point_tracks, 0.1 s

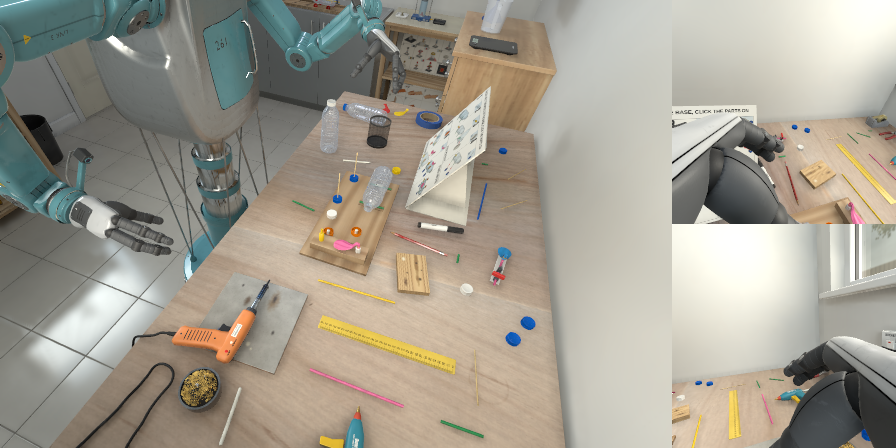R -327 14 625, 73 27 62, 52 36 -77, 96, tips 15 -12 123, 21 106 124, 4 106 125. L 103 -379 884, -38 92 -5, -91 -36 18, 96, tips 15 12 123, 21 -106 124, 4 -106 125. Base. Camera 1471, 7 -69 -72
0: (82.1, 211.5, 0.550)
1: (156.1, 219.4, 0.670)
2: (163.7, 242.9, 0.580)
3: (0.015, -0.012, 0.123)
4: (0.021, 0.106, 0.124)
5: (0.004, 0.106, 0.125)
10: (390.8, 38.0, 0.890)
11: (353.6, 72.7, 0.895)
12: (394.8, 85.3, 0.874)
13: (0.015, 0.012, 0.123)
14: (0.021, -0.106, 0.124)
15: (0.004, -0.106, 0.125)
base: (0.000, 0.000, 0.000)

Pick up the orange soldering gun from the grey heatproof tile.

0: (82.2, 211.0, 0.551)
1: (156.2, 219.0, 0.670)
2: (163.8, 242.4, 0.581)
10: (390.7, 37.8, 0.890)
11: (353.6, 72.5, 0.895)
12: (394.8, 85.1, 0.874)
base: (-0.004, -0.048, -0.056)
